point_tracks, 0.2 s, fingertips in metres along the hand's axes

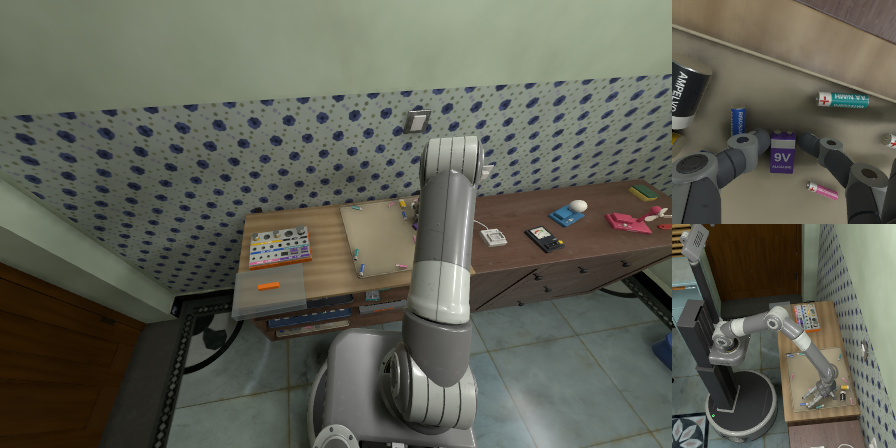R 384 -6 997, -1 62 78, 43 71 -56, 29, tips 0 -27 176, 30 122 159, 0 25 178, -30 124 157. Base. Camera 1652, 0 -63 -78
0: (430.5, 202.8, 0.903)
1: (417.9, 217.8, 1.010)
2: (425.0, 225.5, 0.983)
3 thumb: (0.000, -0.027, 0.176)
4 index: (0.030, 0.122, 0.159)
5 middle: (0.000, 0.025, 0.178)
6 ring: (-0.030, 0.124, 0.157)
base: (0.000, 0.000, 0.000)

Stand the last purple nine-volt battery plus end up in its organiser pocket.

0: (430.6, 203.0, 0.904)
1: (418.6, 218.7, 1.009)
2: (424.4, 224.9, 0.986)
3 thumb: (0.000, -0.022, 0.176)
4 index: (0.030, 0.125, 0.157)
5 middle: (0.000, 0.020, 0.178)
